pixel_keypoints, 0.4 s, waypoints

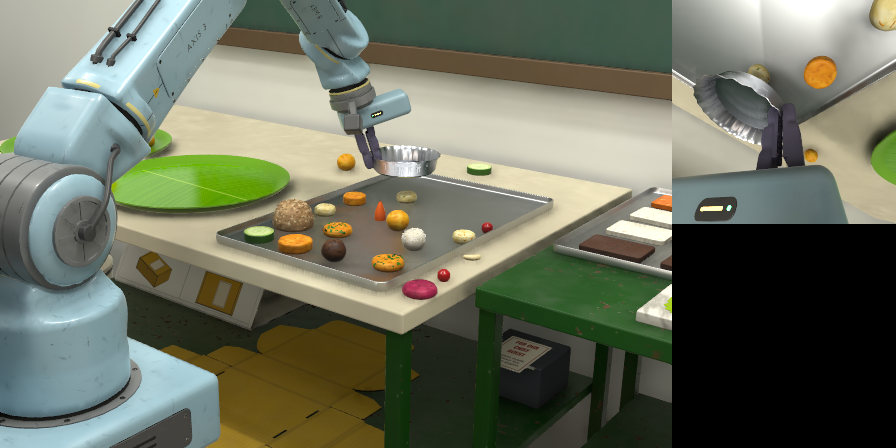R 55 -99 1448, 30 89 35, -94 33 -4, 2. Camera 435, 0 -95 -32

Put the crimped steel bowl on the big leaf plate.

R424287534453389535443395535
